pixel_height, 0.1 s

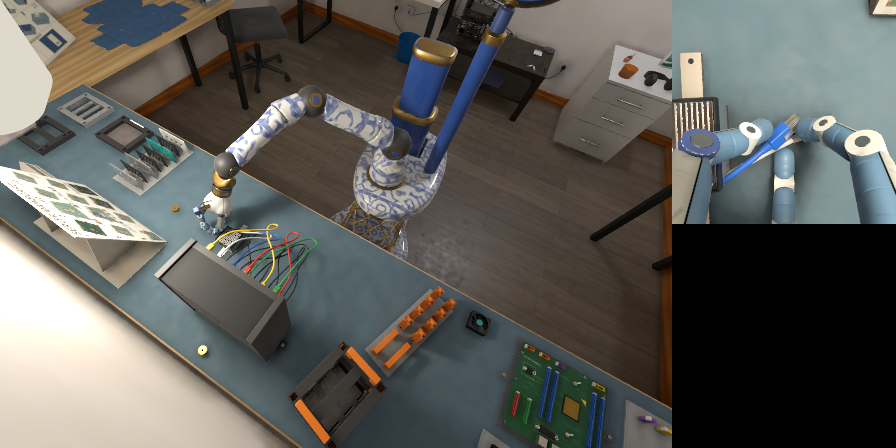R -356 932 541, -32 88 -34, -49 16 86, 22, tips 0 -19 146, 17 10 147, -16 9 147. Base. Camera 953, 6 85 52, 100 -7 0

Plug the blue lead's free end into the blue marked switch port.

R213227020500500500501t500502500i498499500m499500501 B500500500
